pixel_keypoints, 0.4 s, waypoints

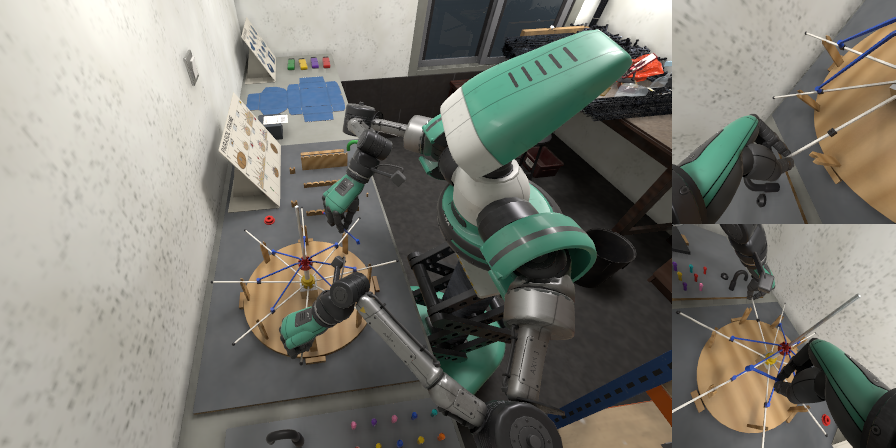R 19 8 814, 2 69 73, -79 45 -41, 0, tips 15 40 125, 16 54 126, 6 44 68, -10 41 62, -22 40 56. L -74 271 698, 2 81 59, 100 -3 1, 0, tips 15 -39 125, 16 -54 126, 6 -44 67, -10 -42 59, -21 -40 54. Base. Camera 826, -2 -69 -73

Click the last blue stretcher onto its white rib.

R506451500t501506498i501494498m500500500r500500500l500500500 L469621501478675498469677496t501493498i501507498m500500500r500501501l500500500 B500500500
